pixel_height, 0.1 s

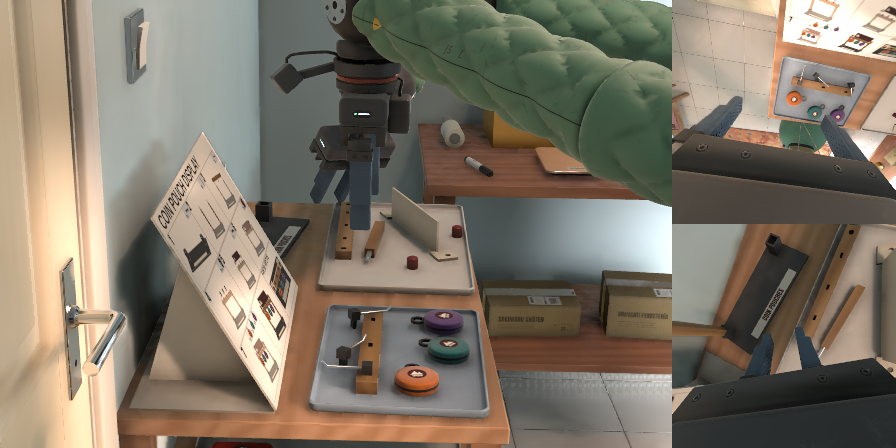R -5 502 1595, -35 85 40, 85 10 52, 32. L 34 364 1132, 0 100 0, 10 0 99, 110. Camera 611, 0 33 95, 100 -1 0

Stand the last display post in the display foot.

R340195101499519496500 L364199247
